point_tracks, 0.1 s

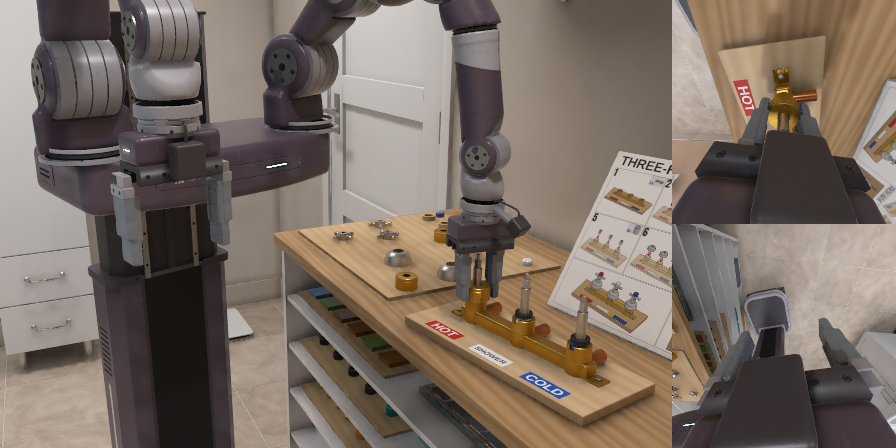R -173 20 744, 1 96 29, -77 19 -61, 94. L 228 106 1098, 1 96 29, 97 -8 24, 41. Base. Camera 491, -1 -96 -29
0: (168.9, 131.9, 0.709)
1: (222.4, 230.7, 0.779)
2: (127.5, 252.1, 0.709)
10: (480.3, 217.7, 1.063)
11: (493.2, 286.9, 1.105)
12: (458.6, 290.8, 1.090)
base: (0.000, 0.000, 0.000)

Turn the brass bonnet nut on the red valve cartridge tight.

0: (169.1, 131.9, 0.709)
1: (222.5, 230.7, 0.779)
2: (127.7, 252.1, 0.709)
10: (480.6, 217.6, 1.063)
11: (482.4, 289.2, 1.096)
12: (469.3, 288.1, 1.100)
